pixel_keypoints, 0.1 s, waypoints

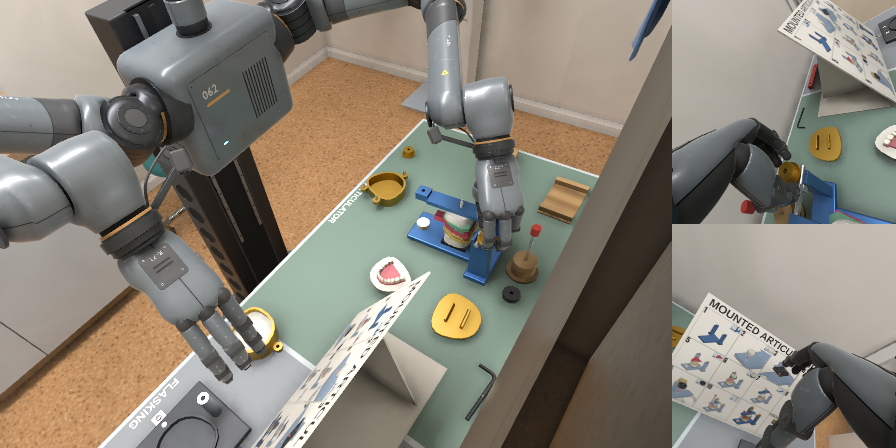R -139 117 535, 13 65 75, 68 49 -54, 96, tips 17 -13 122, 29 106 123, 6 107 125, -18 107 121. L 266 15 776, 17 67 72, -6 -73 68, 32, tips 17 -22 123, 26 -71 125, 6 -71 125, -13 -40 66. Base. Camera 766, -14 -65 -75

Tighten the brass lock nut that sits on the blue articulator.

R346557500361602500413689500t500500500 L655437498639496500659528497t500500500i500500500m500500500r500500500 B499500500
